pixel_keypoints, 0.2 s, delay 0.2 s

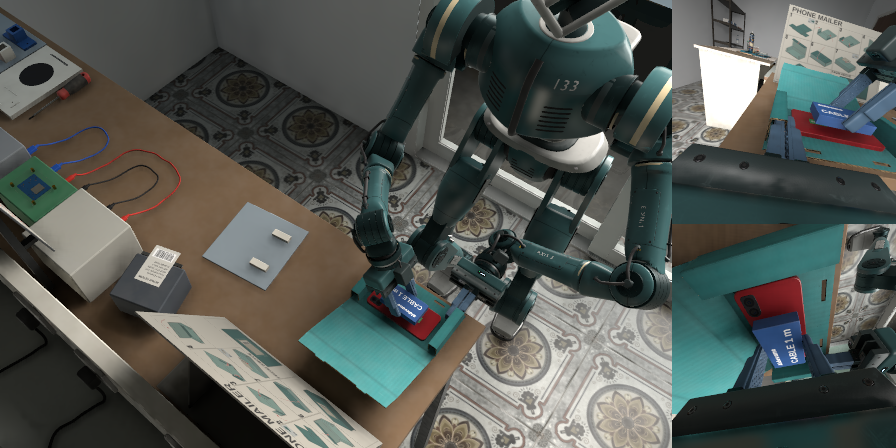R 141 160 1290, 33 74 59, 64 -63 44, 48. L 244 190 1289, -63 68 -38, -78 -51 37, 2. Base. Camera 1193, -2 -57 -82

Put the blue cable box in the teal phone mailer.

R550558508556633509574602507 L645574501611632501618637503 B500500500
